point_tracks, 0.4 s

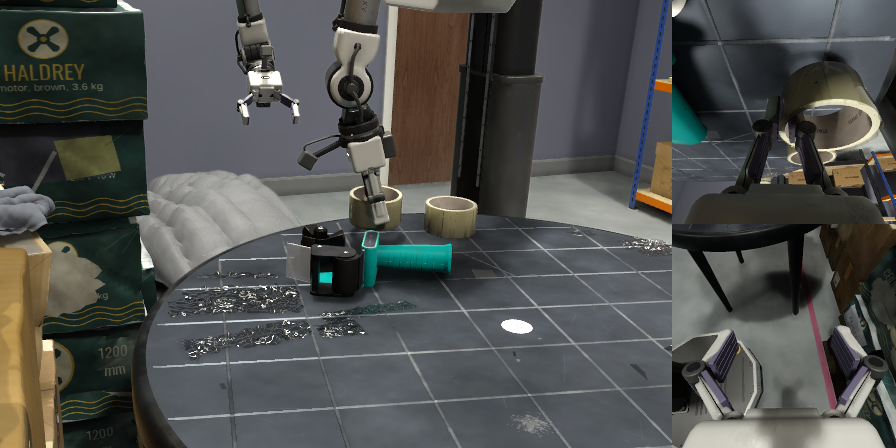R -138 -221 1628, 20 78 -59, -96 5 -26, 96. L 70 -17 1233, 23 90 36, -11 -34 93, 8. Camera 1149, 3 -95 -32
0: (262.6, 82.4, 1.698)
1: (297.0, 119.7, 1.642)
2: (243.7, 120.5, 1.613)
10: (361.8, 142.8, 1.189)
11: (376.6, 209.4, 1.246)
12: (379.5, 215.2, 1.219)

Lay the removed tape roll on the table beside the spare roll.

0: (262.6, 82.5, 1.699)
1: (297.0, 119.7, 1.643)
2: (243.7, 120.5, 1.613)
10: (364.3, 156.6, 1.193)
11: (379.0, 224.9, 1.241)
12: (381.0, 228.7, 1.222)
